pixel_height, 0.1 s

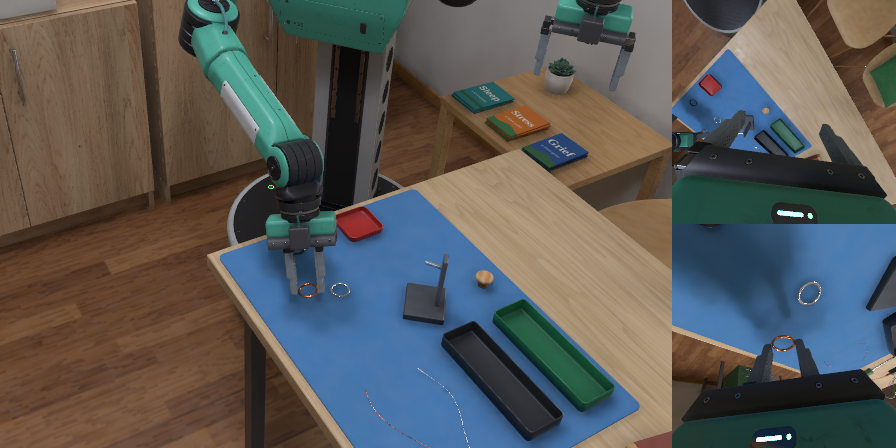R 18 988 996, 14 90 -41, 99 -17 -3, 34. L 433 667 1183, 0 100 0, 96 0 -29, 110. Camera 1039, 4 65 76, 100 -7 0

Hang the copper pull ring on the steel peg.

R319277067501506482466 L575073372500500500500
